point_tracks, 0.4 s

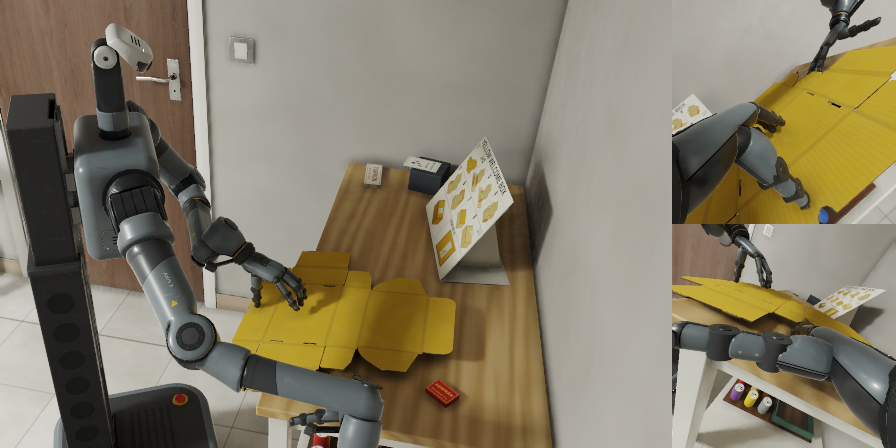R 9 423 1447, -20 61 77, 20 -74 64, 96, tips 117 -9 54, 32 134 106, 6 153 102, -22 144 97. L -148 199 1693, 24 88 41, -90 4 43, 96, tips 17 13 122, 29 -106 123, 6 -107 125, -18 -107 121. Base. Camera 1870, 6 -85 -53
0: (351.5, 397.5, 1.355)
1: (333.5, 446.2, 1.410)
2: (344.3, 396.0, 1.485)
3: (0.117, -0.009, 0.054)
4: (0.032, 0.134, 0.106)
5: (0.006, 0.153, 0.102)
6: (-0.022, 0.144, 0.097)
10: (262.7, 261.2, 1.644)
11: (256.5, 302.1, 1.718)
12: (296.4, 302.5, 1.668)
13: (0.017, 0.013, 0.122)
14: (0.029, -0.106, 0.123)
15: (0.006, -0.107, 0.125)
16: (-0.018, -0.107, 0.121)
base: (0.000, 0.000, 0.000)

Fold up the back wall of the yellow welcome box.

0: (355.3, 381.7, 1.392)
1: (337.6, 429.8, 1.447)
2: (348.2, 381.7, 1.522)
3: (0.124, 0.000, 0.032)
4: (0.033, 0.134, 0.106)
10: (262.7, 265.7, 1.651)
11: (256.6, 306.3, 1.725)
12: (296.3, 306.8, 1.674)
